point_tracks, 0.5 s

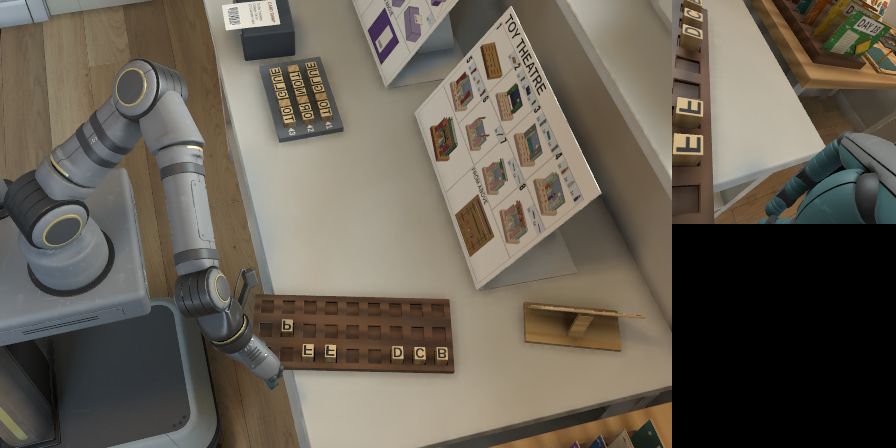R -111 233 1272, -3 39 92, 70 67 -26, 0, tips 13 31 104, 14 47 105, 5 37 62. Base. Camera 1255, 3 -54 -84
0: (261.3, 351.3, 1.161)
1: (261.0, 365.1, 1.274)
2: (269.5, 374.0, 1.269)
3: (0.013, 0.031, 0.104)
4: (0.014, 0.047, 0.105)
5: (0.005, 0.037, 0.062)
base: (0.000, 0.000, 0.000)

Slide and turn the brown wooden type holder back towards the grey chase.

0: (259.9, 360.3, 1.187)
1: (259.8, 373.0, 1.300)
2: (268.1, 381.9, 1.295)
4: (0.013, 0.047, 0.105)
